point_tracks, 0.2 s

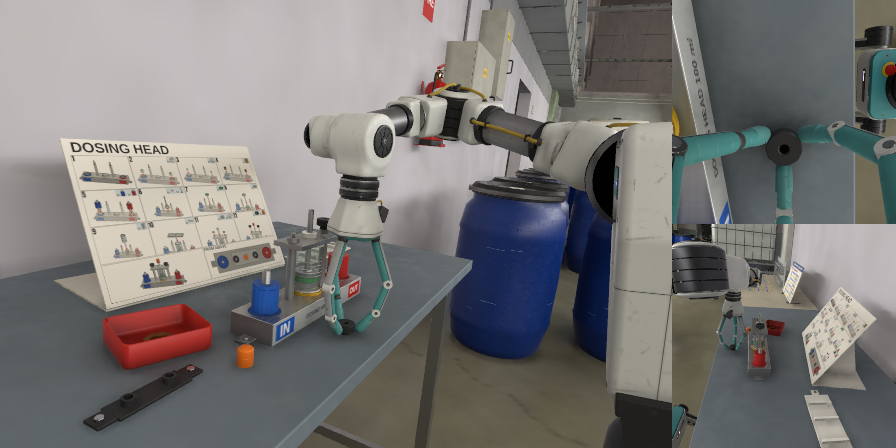R 16 159 721, -9 98 19, 44 21 -87, 29, tips 0 -20 200, 18 10 200, -19 11 200. Base. Camera 308, 9 -98 -19
0: (352.0, 249.7, 0.698)
1: (338.1, 316.1, 0.742)
2: (352.1, 328.2, 0.700)
3: (0.000, -0.020, 0.200)
4: (0.018, 0.010, 0.200)
5: (-0.019, 0.011, 0.200)
base: (0.000, 0.000, 0.000)

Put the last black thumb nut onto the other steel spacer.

0: (352.0, 249.7, 0.698)
1: (340.2, 317.9, 0.736)
2: (349.8, 326.3, 0.706)
3: (0.000, -0.014, 0.198)
4: (0.010, 0.006, 0.197)
5: (-0.012, 0.007, 0.198)
